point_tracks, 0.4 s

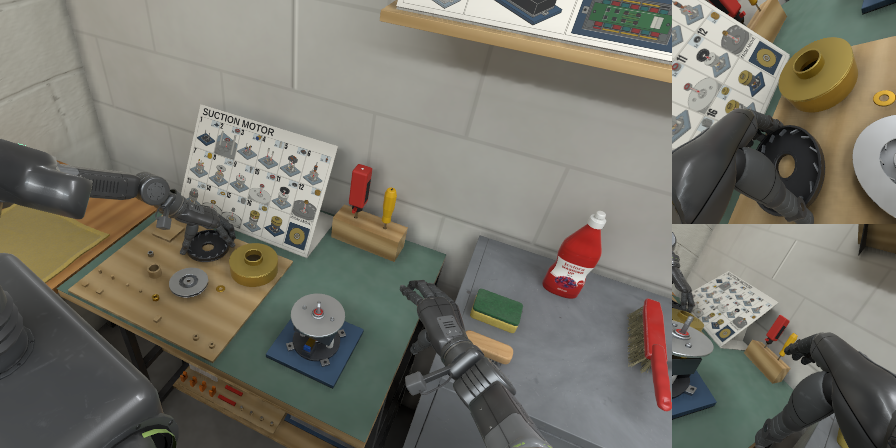R 146 184 911, -28 18 94, -11 -98 15, 96, tips 15 -12 123, 21 106 124, 4 106 125, -13 107 122, -28 104 102. L -330 58 1213, -5 76 65, -94 18 -28, 96, tips 15 16 122, 21 -107 124, 4 -106 125, -13 -103 122, -28 -99 105. Base. Camera 868, 7 -76 -64
0: (440.4, 318.5, 0.798)
1: (414.2, 348.2, 0.902)
2: (406.0, 287.8, 0.920)
3: (0.015, -0.012, 0.123)
4: (0.021, 0.106, 0.124)
5: (0.004, 0.106, 0.125)
6: (-0.013, 0.107, 0.122)
7: (-0.028, 0.104, 0.102)
10: (201.2, 209.3, 1.136)
11: (184.3, 249.9, 1.197)
12: (230.0, 241.2, 1.229)
13: (0.015, 0.016, 0.122)
14: (0.021, -0.107, 0.124)
15: (0.004, -0.106, 0.125)
16: (-0.013, -0.103, 0.122)
17: (-0.028, -0.099, 0.105)
base: (0.000, 0.000, 0.000)

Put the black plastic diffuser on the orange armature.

0: (440.3, 318.4, 0.798)
1: (414.1, 348.1, 0.902)
2: (406.0, 287.7, 0.920)
10: (200.2, 206.3, 1.129)
11: (183.9, 247.1, 1.191)
12: (228.6, 238.7, 1.223)
13: (0.014, 0.003, 0.126)
14: (0.020, -0.099, 0.126)
15: (0.004, -0.101, 0.126)
16: (-0.012, -0.102, 0.122)
base: (0.000, 0.000, 0.001)
